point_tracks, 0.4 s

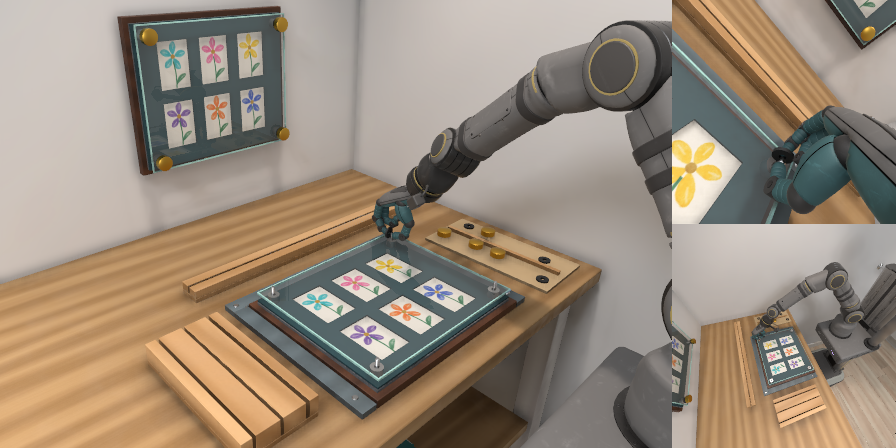R 99 25 1004, -3 89 45, -68 -35 64, 1, tips 14 28 90, 15 48 92, 5 36 62. Base. Camera 511, 2 -89 -45
0: (394.9, 174.8, 0.950)
1: (394.3, 238.8, 0.997)
2: (385.5, 234.6, 1.011)
3: (0.014, 0.028, 0.090)
4: (0.015, 0.048, 0.092)
5: (0.005, 0.036, 0.062)
base: (0.000, 0.000, 0.000)

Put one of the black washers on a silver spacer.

0: (395.0, 174.7, 0.950)
1: (395.6, 239.4, 0.995)
2: (384.4, 233.9, 1.013)
3: (0.014, 0.023, 0.091)
4: (0.014, 0.054, 0.092)
5: (0.005, 0.036, 0.061)
